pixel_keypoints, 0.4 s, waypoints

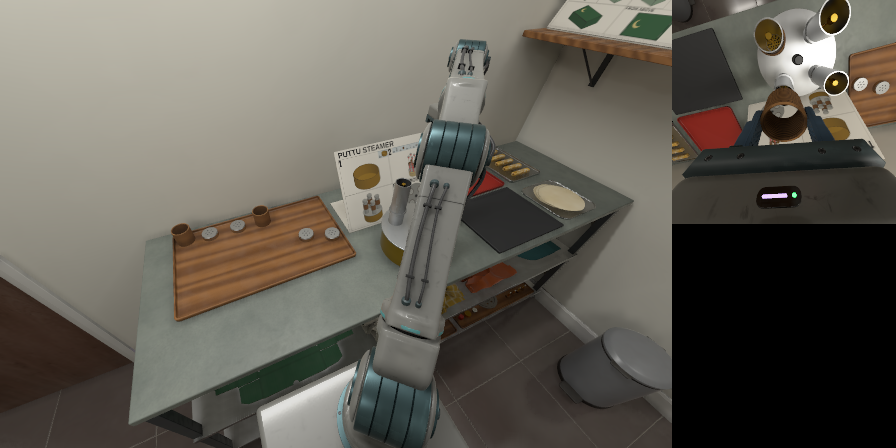R 301 -221 762, 0 71 70, -96 19 -19, 58. Base. Head -23 44. Camera 1545, 0 -71 -70

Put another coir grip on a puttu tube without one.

R606368582605419571585424575 B500500500
